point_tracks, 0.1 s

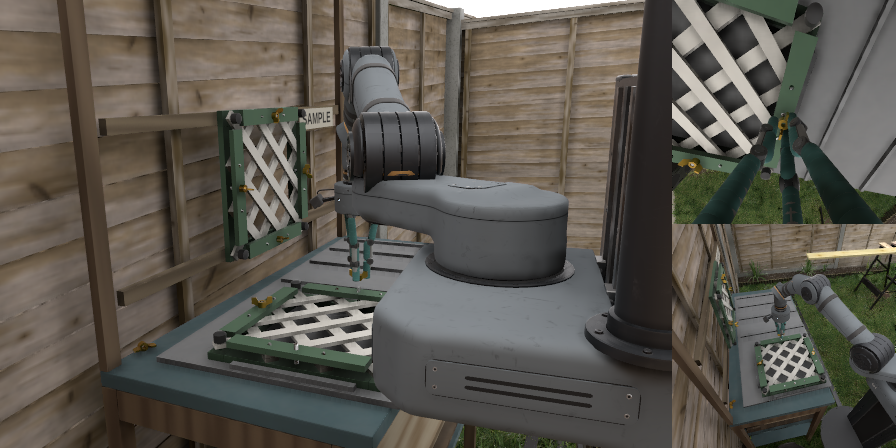R 50 107 1241, 2 97 23, -58 -17 79, 17. Base. Camera 476, -1 -97 -22
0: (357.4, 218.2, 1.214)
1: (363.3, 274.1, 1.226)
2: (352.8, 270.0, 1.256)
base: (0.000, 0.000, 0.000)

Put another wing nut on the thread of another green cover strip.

0: (357.8, 223.5, 1.216)
1: (361.2, 278.3, 1.235)
2: (355.6, 276.0, 1.251)
